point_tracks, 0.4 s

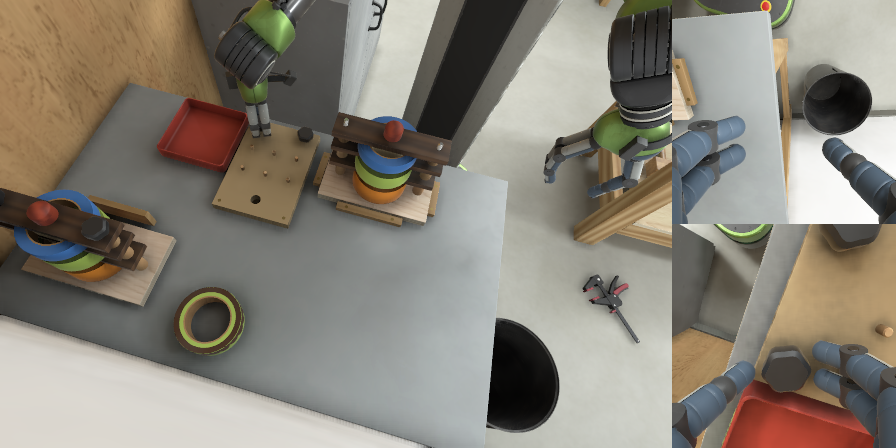R -167 -226 822, -5 45 89, 21 88 -43, 43, tips 0 -30 145, 12 29 147, -12 29 146. L 396 -72 625, -15 48 87, 90 42 -8, 57, tips 0 38 146, 12 -37 146, -12 -36 146. Base. Camera 1521, 6 -42 -91
0: (250.5, 75.8, 0.715)
1: (257.0, 108.8, 0.836)
2: (260.4, 130.7, 0.809)
3: (0.000, -0.030, 0.145)
4: (0.012, 0.029, 0.147)
5: (-0.012, 0.029, 0.146)
10: (634.1, 129.2, 0.521)
11: (596.0, 189.1, 0.621)
12: (551.7, 169.9, 0.628)
13: (0.000, 0.038, 0.146)
14: (0.012, -0.037, 0.146)
15: (-0.012, -0.036, 0.146)
base: (0.000, 0.000, 0.000)

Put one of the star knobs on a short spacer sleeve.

0: (250.8, 76.5, 0.716)
1: (257.6, 111.2, 0.835)
2: (260.4, 129.3, 0.812)
3: (0.000, -0.024, 0.145)
4: (0.012, 0.023, 0.147)
5: (-0.012, 0.024, 0.146)
10: (634.1, 129.1, 0.521)
11: (596.0, 189.0, 0.621)
12: (551.7, 169.8, 0.628)
